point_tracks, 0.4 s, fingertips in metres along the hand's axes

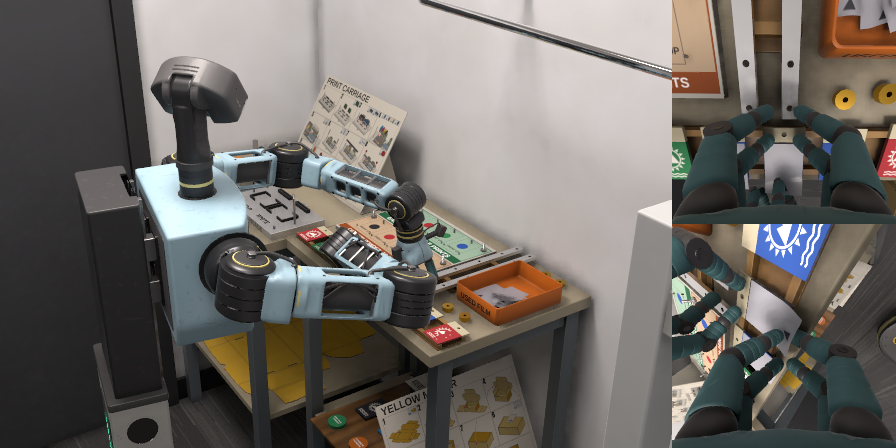R 86 164 1941, 34 52 78, -46 82 -35, 3, tips 18 -8 131, 19 11 131, -19 10 131, -19 -8 131. L 183 139 1969, 16 84 51, 51 37 -78, 19, tips 19 18 131, 19 -18 131, -19 -19 131, -19 18 131. Base. Camera 1018, -2 -90 -44
0: (356.5, 271.6, 1.847)
1: (376.3, 293.3, 1.945)
2: (371.7, 302.2, 1.937)
3 thumb: (0.018, -0.008, 0.131)
4 index: (0.019, 0.011, 0.131)
5 middle: (-0.019, 0.010, 0.131)
6 ring: (-0.019, -0.008, 0.131)
10: (410.4, 240.7, 1.907)
11: (422.0, 289.3, 1.953)
12: (411.8, 281.8, 1.984)
13 thumb: (0.019, 0.018, 0.131)
14 index: (0.019, -0.018, 0.131)
15 middle: (-0.019, -0.019, 0.131)
16 ring: (-0.019, 0.018, 0.131)
base: (0.000, 0.000, 0.000)

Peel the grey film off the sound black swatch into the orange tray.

0: (357.4, 270.1, 1.843)
1: (376.9, 292.3, 1.940)
2: (372.8, 300.2, 1.933)
3 thumb: (0.018, 0.000, 0.131)
4 index: (0.019, 0.006, 0.131)
5 middle: (-0.019, 0.004, 0.131)
6 ring: (-0.019, 0.000, 0.131)
10: (410.1, 242.5, 1.909)
11: (421.8, 291.0, 1.955)
12: (411.6, 283.5, 1.986)
15 middle: (-0.019, -0.016, 0.131)
16 ring: (-0.019, 0.018, 0.132)
